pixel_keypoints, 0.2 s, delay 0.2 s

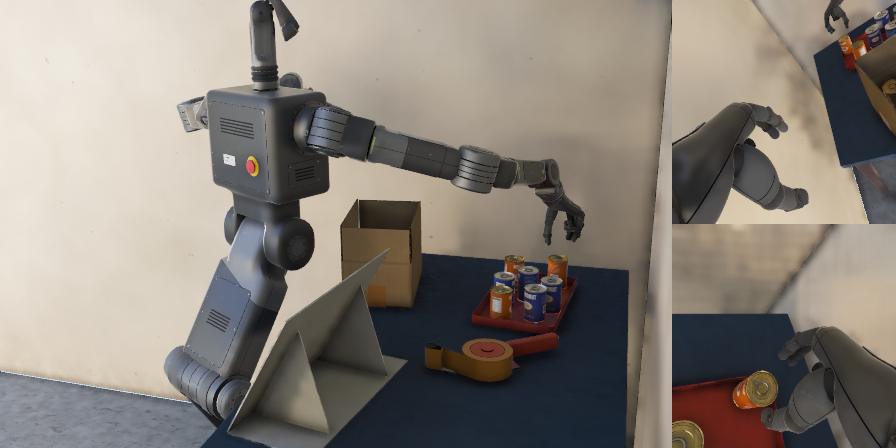R 598 39 2103, -3 94 33, 89 -13 44, 64, tips 15 7 124, 24 86 125, 7 86 125, -10 40 66, -21 39 60. L 5 -253 2402, 21 94 28, -97 18 14, 75, tips 15 -2 124, 24 -92 125, 6 -91 125, -10 -40 66, -21 -39 59. Base. Camera 1592, -4 -95 -30

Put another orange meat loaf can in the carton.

R726479506707546505733539507t500499500i500499500m500500500r500500500l500500500 L492318500485380500518370500t500500500i500500500m500500500r500500500l500500500 B500500500
